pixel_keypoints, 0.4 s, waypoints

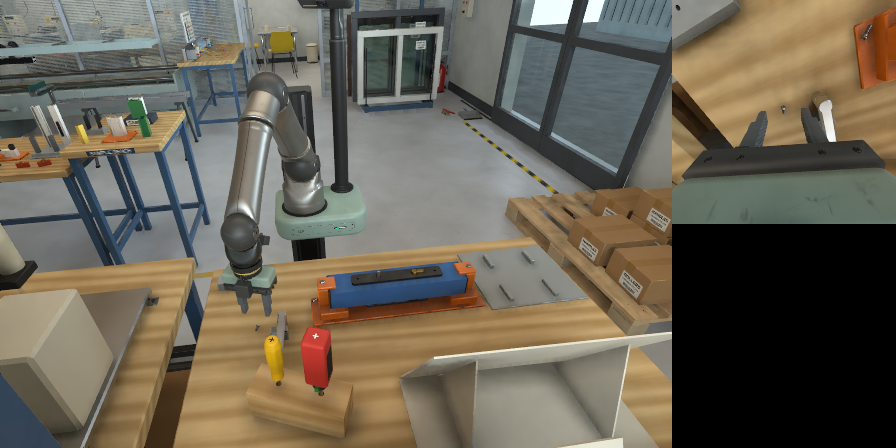R -191 204 910, 4 84 54, 98 7 -19, 48. Base. Camera 716, -4 -84 -54

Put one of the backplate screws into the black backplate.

R414579515415632514428637516
